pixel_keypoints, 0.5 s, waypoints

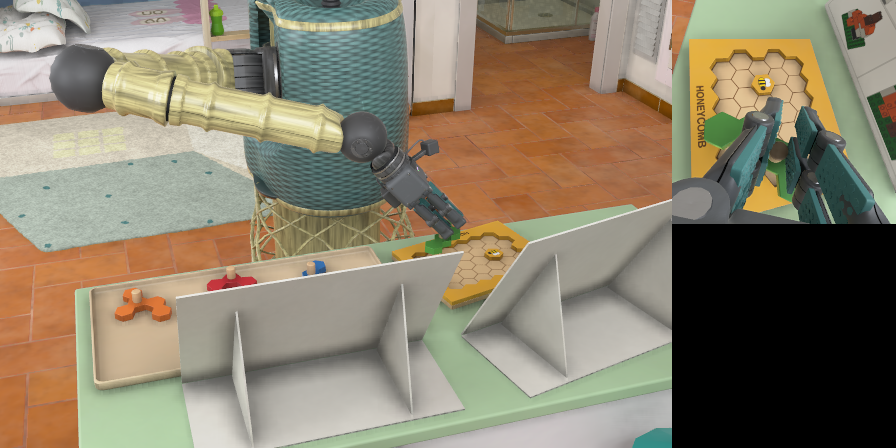R 203 -6 1569, 69 62 38, 7 47 -88, 15. Camera 853, -2 -88 -47

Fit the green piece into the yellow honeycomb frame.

R629431507656475524666485530
